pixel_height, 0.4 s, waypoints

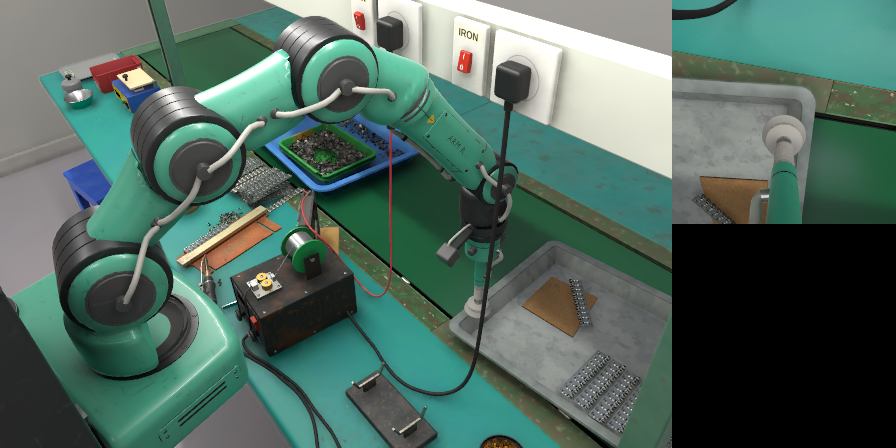R 177 735 674, 2 100 1, -75 1 66, 40. Camera 801, -6 62 78, 100 9 0

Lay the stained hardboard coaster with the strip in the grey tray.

R460305081499500501500
